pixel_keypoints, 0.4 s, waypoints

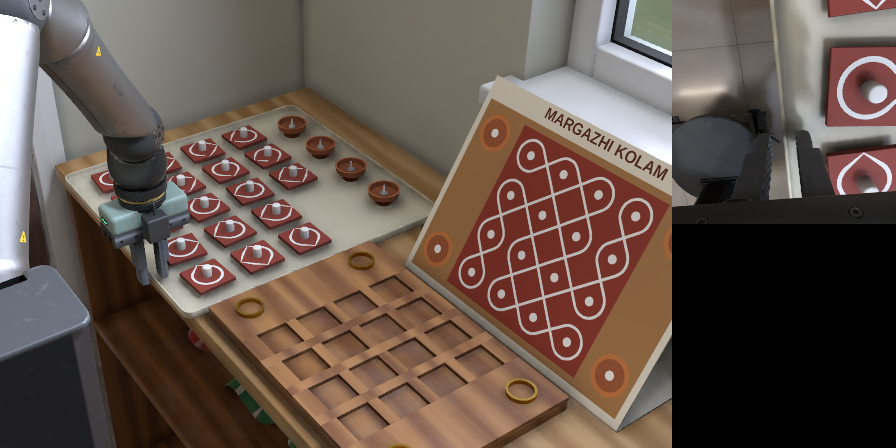R -258 67 1379, 0 83 56, 82 -32 47, 19. Camera 851, 0 -83 -56

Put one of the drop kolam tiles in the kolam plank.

R331384530321494533353479534
